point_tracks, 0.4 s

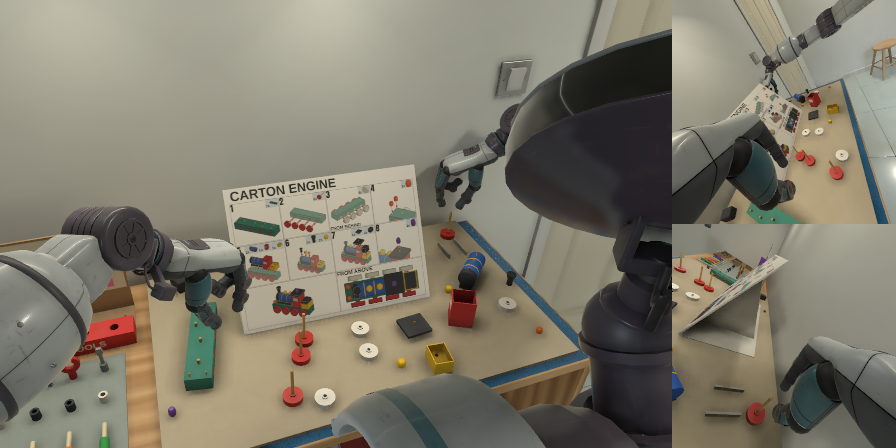R 297 -58 1368, -13 81 56, -99 -15 -1, 11, tips 21 36 153, 23 81 155, 9 54 93. L -177 138 856, 7 78 62, -64 51 -57, 12, tips 21 -35 153, 24 -80 155, 9 -55 93. Base. Camera 822, 2 -83 -56
0: (463.0, 159.2, 1.300)
1: (456.5, 201.3, 1.368)
2: (444.5, 199.5, 1.368)
3: (0.021, 0.036, 0.153)
4: (0.023, 0.081, 0.155)
5: (0.009, 0.054, 0.093)
10: (208.3, 253.5, 0.781)
11: (217.1, 315.1, 0.846)
12: (232.1, 303.2, 0.865)
13: (0.021, -0.035, 0.153)
14: (0.024, -0.080, 0.155)
15: (0.009, -0.055, 0.093)
base: (0.000, 0.000, 0.000)

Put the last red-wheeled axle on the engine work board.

0: (463.4, 169.5, 1.299)
1: (456.6, 211.1, 1.367)
2: (444.6, 209.2, 1.367)
10: (208.2, 253.5, 0.781)
11: (217.0, 315.2, 0.847)
12: (231.9, 303.3, 0.865)
13: (0.022, -0.035, 0.153)
14: (0.024, -0.080, 0.154)
